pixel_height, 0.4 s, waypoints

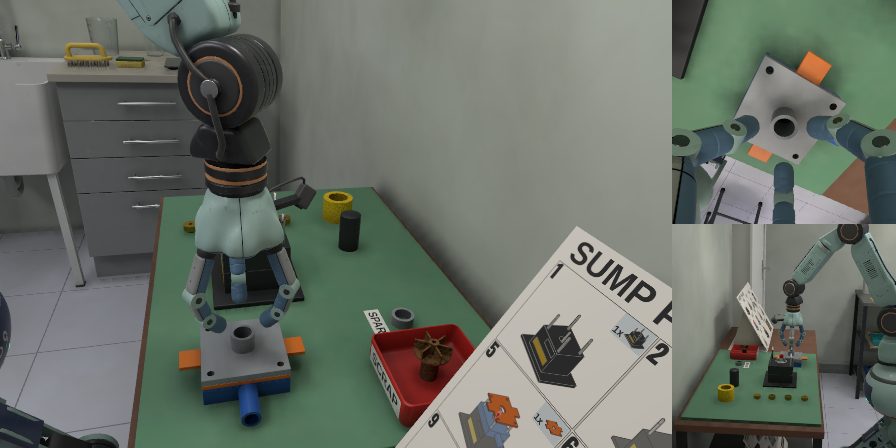R -86 334 445, 0 100 1, 26 0 -97, 44, tips 0 -31 146, 26 15 146, -26 15 146. Base. Camera 435, 3 45 90, 100 -6 0

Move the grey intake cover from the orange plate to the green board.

R241321084500500500496t500505500i498499501m502499501
